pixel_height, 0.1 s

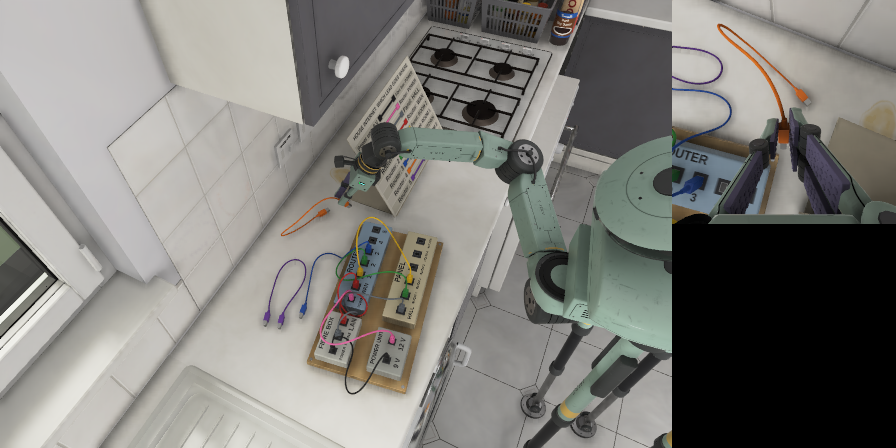R -41 1073 930, -46 89 4, 8 0 100, 12. Base. Camera 1197, -5 79 61, 100 6 0

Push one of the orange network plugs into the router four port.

R343196125500500500488 B478500500
